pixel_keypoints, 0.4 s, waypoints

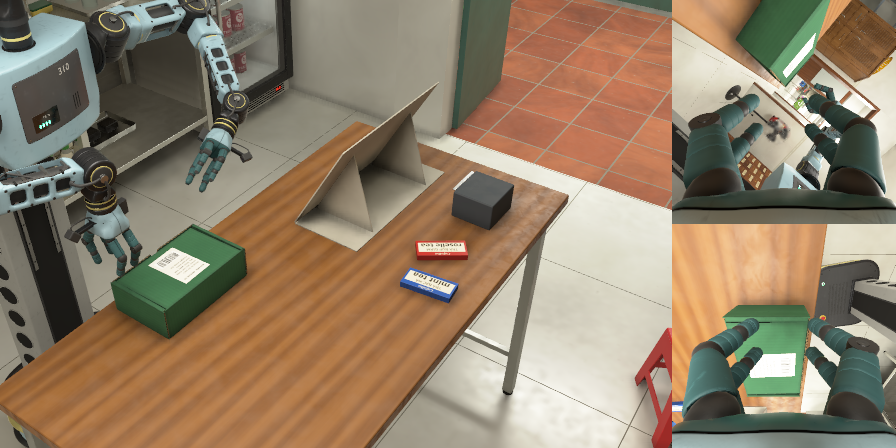R -450 72 1600, 1 79 61, -82 -34 46, 50, tips 19 -33 131, 19 33 131, -19 34 131, -19 -34 131. L -322 -109 1865, -31 83 -47, 44 -31 -84, 50, tips 19 33 131, 19 -33 131, -19 -33 131, -19 33 131. Base. Camera 1984, 0 -79 -61

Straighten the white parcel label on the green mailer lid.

R246494470271576470245555472t500500500i500500500m500500500r500499500 L384370501369421502360435499t500500500i500500500m500499500r500500500 B500500500
